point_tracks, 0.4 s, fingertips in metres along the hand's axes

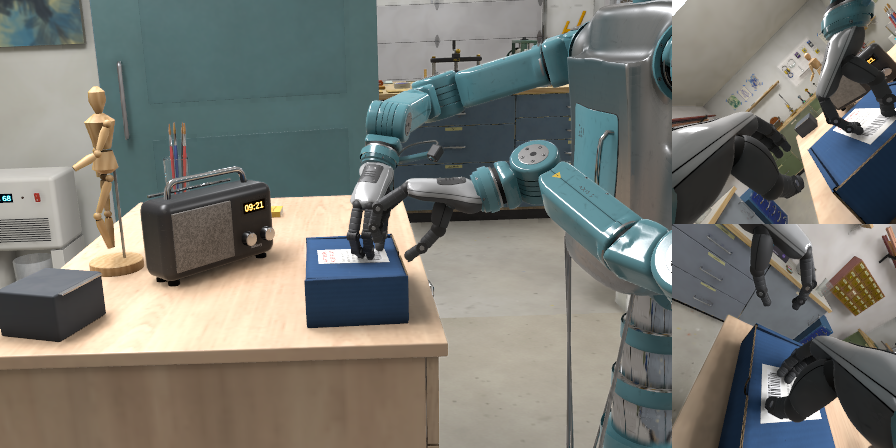R 62 39 1223, 3 97 25, -47 23 -85, 32, tips 15 24 124, 21 71 125, 4 71 124. L 87 27 1077, -53 81 26, 84 53 7, 40, tips 15 -20 124, 21 -74 125, 4 -75 125. Base. Camera 439, -4 -97 -25
0: (371.0, 174.9, 1.193)
1: (379.1, 242.4, 1.245)
2: (365.6, 250.7, 1.200)
3 thumb: (0.015, 0.024, 0.124)
4 index: (0.021, 0.071, 0.125)
5 middle: (0.004, 0.071, 0.124)
10: (441.9, 173.3, 1.046)
11: (411.9, 252.2, 1.079)
12: (377.6, 230.4, 1.074)
13 thumb: (0.015, -0.020, 0.124)
14 index: (0.021, -0.074, 0.125)
15 middle: (0.004, -0.075, 0.125)
base: (0.000, 0.000, 0.000)

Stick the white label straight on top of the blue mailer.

0: (369.6, 158.3, 1.192)
1: (379.1, 225.8, 1.248)
2: (363.4, 234.9, 1.197)
3 thumb: (0.015, 0.018, 0.124)
4 index: (0.021, 0.076, 0.125)
5 middle: (0.004, 0.075, 0.126)
10: (441.6, 173.4, 1.046)
11: (411.8, 252.5, 1.079)
12: (377.1, 230.4, 1.074)
15 middle: (0.004, -0.074, 0.125)
